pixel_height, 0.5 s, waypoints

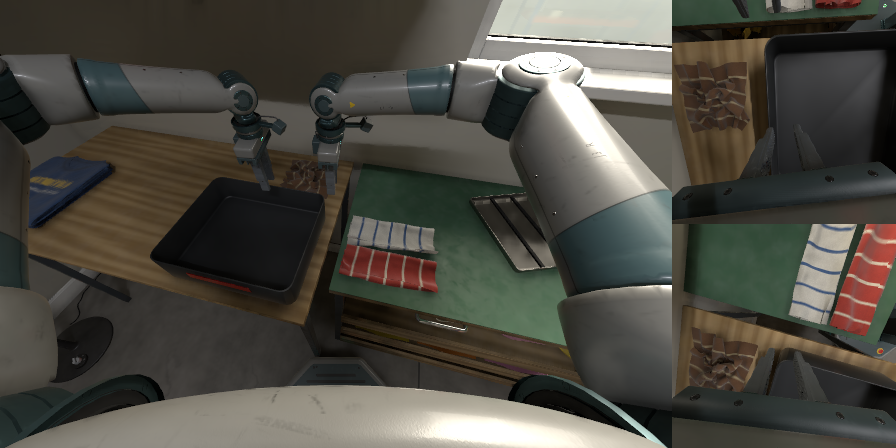R -12 465 509, 0 100 5, -12 5 -99, 35. L -210 466 526, 0 100 5, -12 5 -99, 35. Base. Head 0 52. Camera 618, 0 79 61, 100 0 0

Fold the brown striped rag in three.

R322166138496514500500 L273156138496514500500 B500500500 E501500
